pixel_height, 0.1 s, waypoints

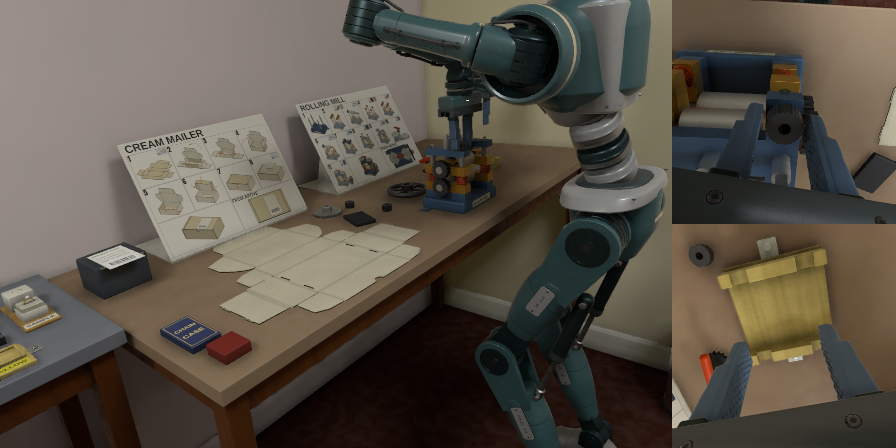R 421 310 1697, 0 100 0, 73 0 -68, 54. L 286 292 1307, 0 100 -1, -80 0 -60, 33. Base. Camera 471, -4 34 94, 99 10 0

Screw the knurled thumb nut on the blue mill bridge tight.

R475119162500499500500 L460142180500439501499 B500500500
